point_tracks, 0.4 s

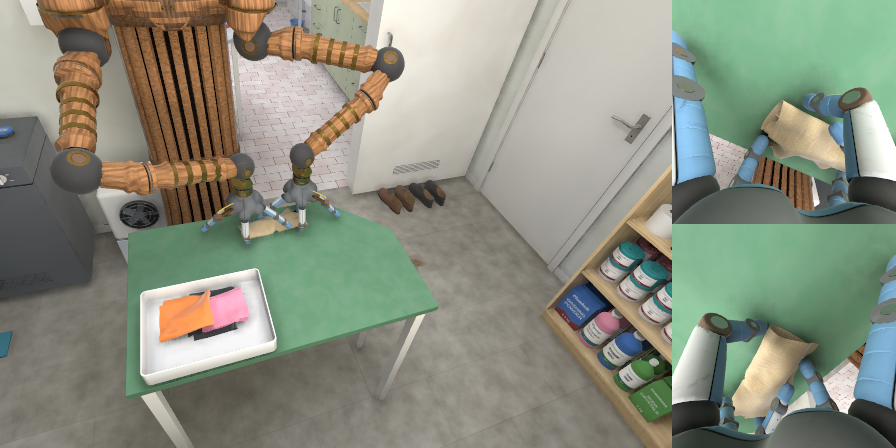R -316 23 1355, -10 70 71, -15 -71 69, 75, tips 0 -46 179, 146 0 157, 0 48 179, -146 0 157. L -136 -22 1425, -10 70 70, 15 71 -69, 79, tips 0 49 179, 143 0 160, 0 -50 179, -146 0 158. Base. Camera 1860, 9 -70 -70
0: (244.0, 204.7, 1.271)
1: (246.3, 239.1, 1.323)
2: (246.6, 220.0, 1.388)
3: (0.000, -0.046, 0.179)
4: (0.146, 0.000, 0.157)
5: (0.000, 0.048, 0.179)
6: (-0.146, 0.000, 0.157)
10: (299.7, 192.8, 1.341)
11: (299.9, 226.6, 1.391)
12: (297.7, 208.1, 1.459)
13: (0.000, 0.049, 0.179)
14: (0.143, 0.000, 0.160)
15: (0.000, -0.050, 0.179)
16: (-0.146, 0.000, 0.158)
base: (0.000, 0.000, 0.000)

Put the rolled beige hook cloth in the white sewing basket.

0: (244.1, 205.0, 1.272)
1: (246.4, 235.9, 1.336)
2: (246.6, 223.8, 1.377)
3: (0.000, -0.026, 0.179)
4: (0.146, 0.000, 0.158)
5: (0.000, 0.029, 0.179)
10: (299.8, 193.2, 1.342)
11: (299.5, 223.8, 1.404)
12: (298.1, 211.2, 1.450)
13: (0.000, 0.031, 0.179)
14: (0.146, 0.000, 0.158)
15: (0.000, -0.033, 0.179)
